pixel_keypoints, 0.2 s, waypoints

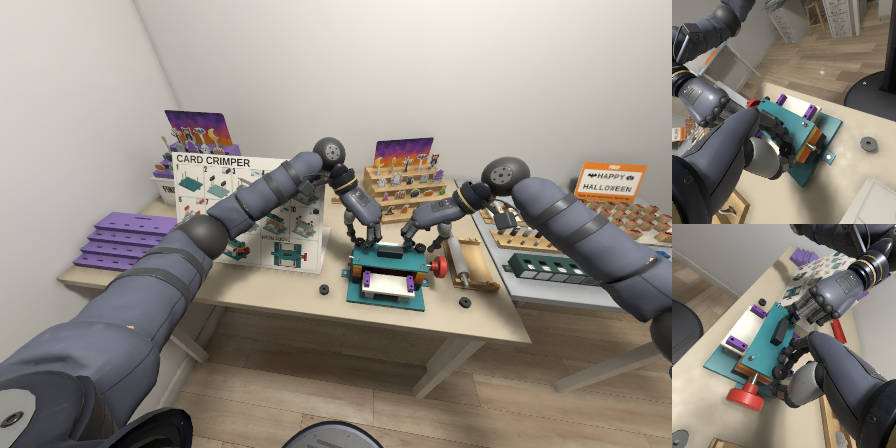R 211 55 553, 1 74 67, -98 -12 15, 29, tips 18 25 123, 23 72 125, 5 67 124, -10 39 60, -21 39 55. L 60 43 567, 0 75 67, -81 -39 44, 17, tips 16 -30 124, 24 -62 125, 6 -63 125, -10 -42 59, -21 -41 53. Base. Camera 522, 0 -74 -67

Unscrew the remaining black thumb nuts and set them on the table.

R597475501594539485573524517t498498501i500499500m500504501r499501503l501499503 L527466500519521494526526506t499484495i499504499m500509496r500499498l500500499
